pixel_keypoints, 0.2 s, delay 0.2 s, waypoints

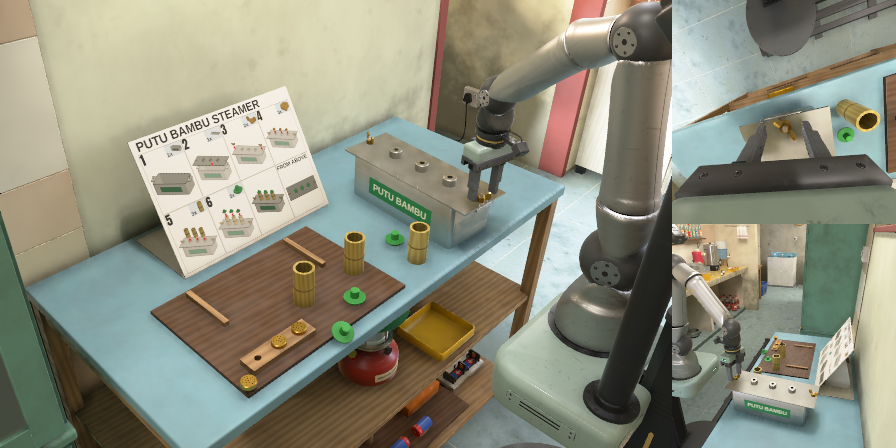R 318 -71 1451, -2 83 56, -84 29 -45, 50. Camera 896, 2 -82 -57

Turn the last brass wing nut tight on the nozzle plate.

R652378501656445501632458500
